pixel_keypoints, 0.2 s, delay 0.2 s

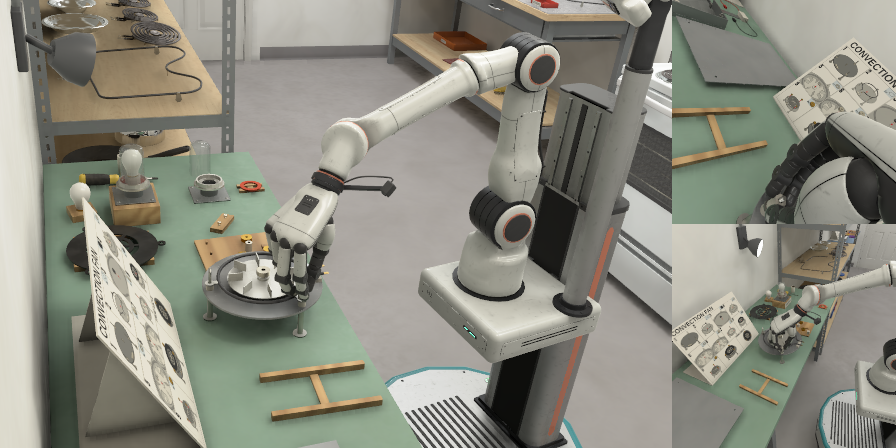R -64 122 1444, -10 89 45, -57 32 -76, 5, tips 22 51 176, 34 77 178, 9 77 178, -14 61 79, -31 60 72. Base. Camera 919, 8 -87 -48

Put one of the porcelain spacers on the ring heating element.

R471512501469591499463596502t499500500r500500499l501500500 B500500500
